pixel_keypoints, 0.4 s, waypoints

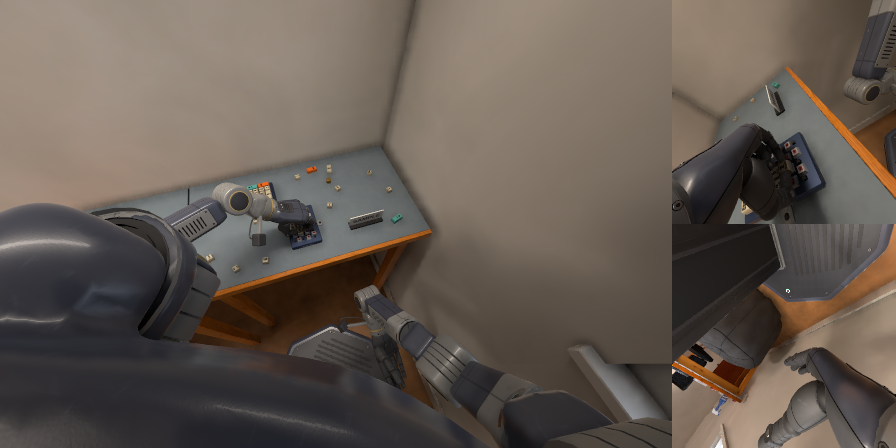R 167 445 645, 34 63 -70, 12 71 70, 96, tips 15 -12 123, 21 106 124, 4 106 125, -13 107 122, -28 104 102. L -106 23 701, 6 50 86, -94 32 -13, 6, tips 17 -31 106, 18 -60 109, 6 -44 66, -10 -42 59, -22 -41 53. Base. Camera 1438, 0 -52 -86

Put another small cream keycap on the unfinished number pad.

R539673498560730499557743500 L455477500461511501467509499t500501501i500500500m500500501r501501501l500500500 B500500500
